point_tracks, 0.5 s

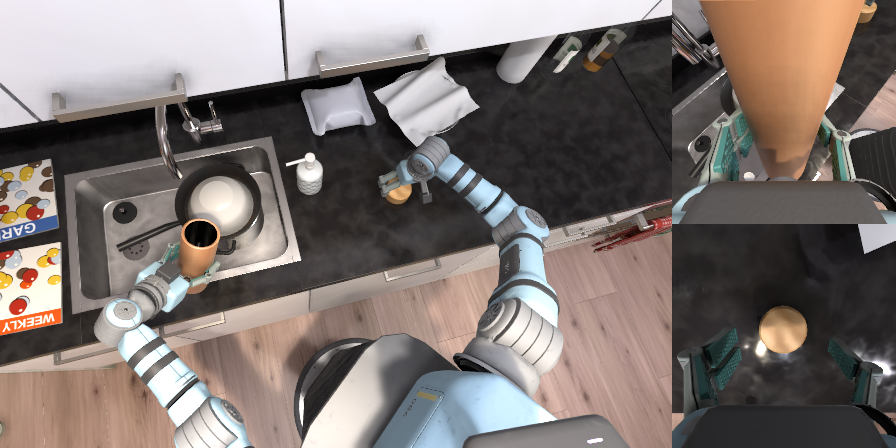R 183 -110 1082, -9 17 98, 96 -24 13, 109. L -302 73 873, 27 -39 88, 83 55 -1, 71. Camera 1052, 7 -32 -94
0: (415.4, 169.0, 0.965)
1: (380.1, 187.9, 1.074)
2: (424.7, 177.1, 1.091)
10: (160.9, 285.5, 0.767)
11: (214.2, 267.9, 0.872)
12: (179.5, 244.7, 0.873)

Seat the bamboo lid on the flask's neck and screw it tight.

0: (409.0, 169.1, 1.014)
1: (376.9, 192.3, 1.118)
2: (419.6, 182.1, 1.137)
10: (160.8, 285.5, 0.767)
11: (212.3, 266.6, 0.871)
12: (181.3, 245.9, 0.872)
